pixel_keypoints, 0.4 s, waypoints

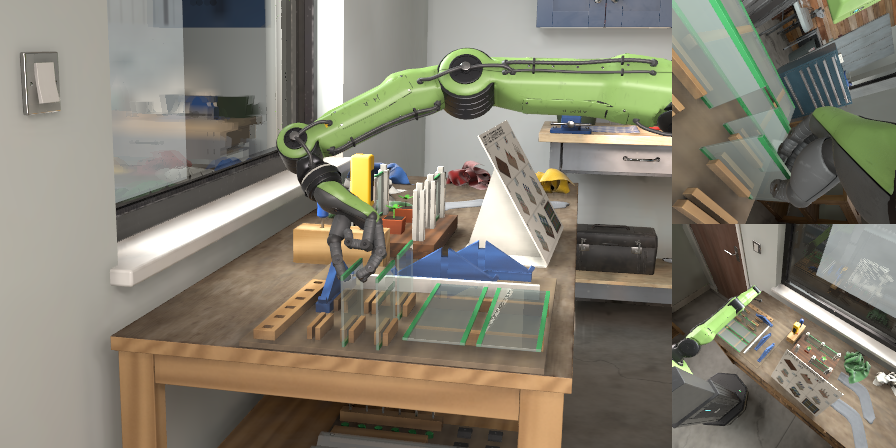R 25 72 1408, -11 94 -31, 97 3 -26, 16, tips 15 32 124, 23 62 125, 7 62 125, -10 40 66. Base. Camera 451, 0 -98 -19

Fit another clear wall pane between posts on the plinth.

R524460500506569500526571501t500503500i500496500m500496500r500500500 B500500500
